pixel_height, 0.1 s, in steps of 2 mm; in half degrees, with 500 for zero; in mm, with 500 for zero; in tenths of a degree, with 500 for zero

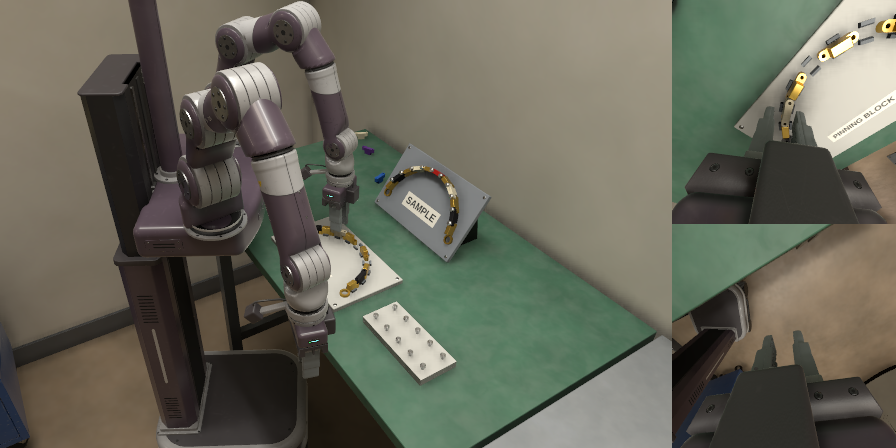R -45 801 686, 0 100 0, 26 0 -96, 26. L 13 849 1184, 0 100 0, -45 0 -89, 26. Base. Camera 1753, 0 59 81, 100 -1 0

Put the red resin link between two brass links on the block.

R307362476500500500500 L339206460500504500500
